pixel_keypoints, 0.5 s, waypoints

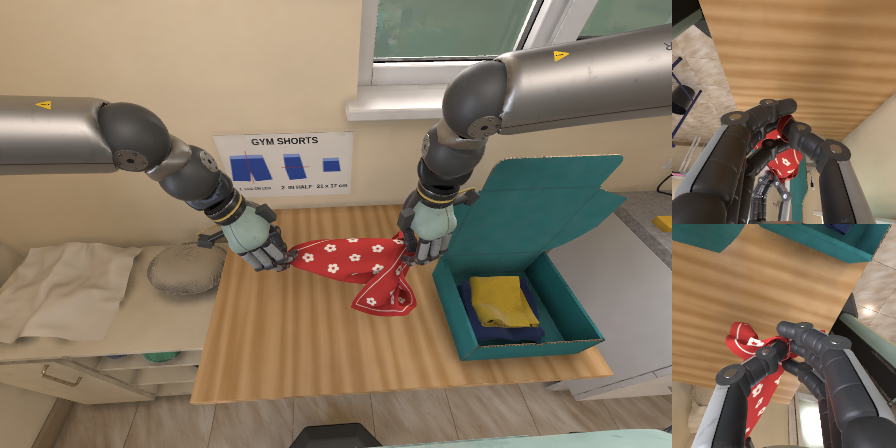R 153 53 542, 0 66 75, 44 68 -59, 0, tips 0 -5 144, 23 2 145, 0 13 148, -23 3 146. L -104 65 544, 42 58 70, -7 -75 66, 0, tips 0 4 144, 23 3 143, 0 -10 149, -23 5 143. Base. Camera 720, 0 -66 -75

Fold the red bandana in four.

R601478499581536499587547498t500504498i500499499m500491497r500500500 L407495500447542500446554500t500486492i500500500m500516493r500501499 B500500500
